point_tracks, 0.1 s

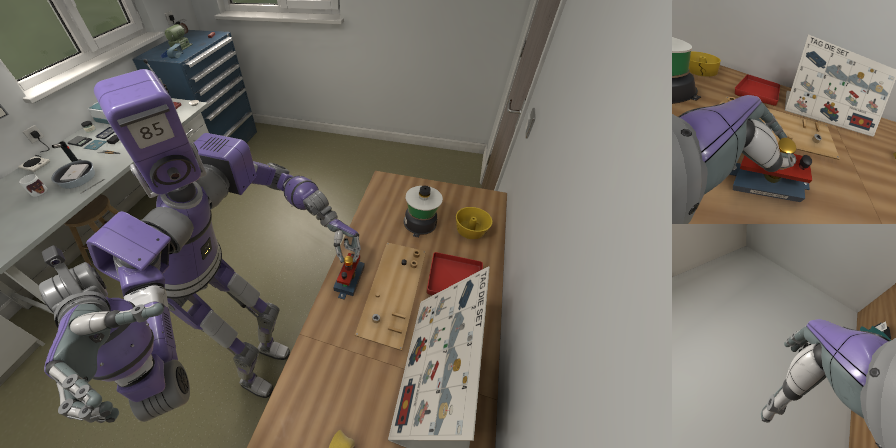R -250 153 406, 96 -6 -26, -16 67 -73, 96, tips 15 -12 123, 21 106 124, 4 106 125, -13 107 122. L 41 116 1139, 4 100 -8, -100 4 6, 13, tips 15 -27 125, 15 -67 126, 7 -44 63, -10 -42 56. Base. Camera 1009, -7 -69 -72
0: (51.8, 347.0, 0.437)
1: (152.9, 309.6, 0.448)
2: (93.5, 401.7, 0.364)
3: (0.015, -0.012, 0.123)
4: (0.021, 0.106, 0.124)
5: (0.004, 0.106, 0.125)
6: (-0.013, 0.107, 0.122)
10: (345.8, 221.9, 1.149)
11: (342.3, 257.6, 1.140)
12: (352.2, 257.2, 1.138)
13: (0.015, -0.027, 0.125)
14: (0.015, -0.067, 0.126)
15: (0.007, -0.044, 0.063)
16: (-0.010, -0.042, 0.056)
base: (0.000, 0.000, 0.000)

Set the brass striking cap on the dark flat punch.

10: (345.9, 223.2, 1.153)
11: (344.3, 258.7, 1.144)
12: (350.3, 258.5, 1.143)
13: (0.016, -0.037, 0.122)
14: (0.016, -0.058, 0.123)
15: (0.007, -0.044, 0.064)
16: (-0.010, -0.041, 0.057)
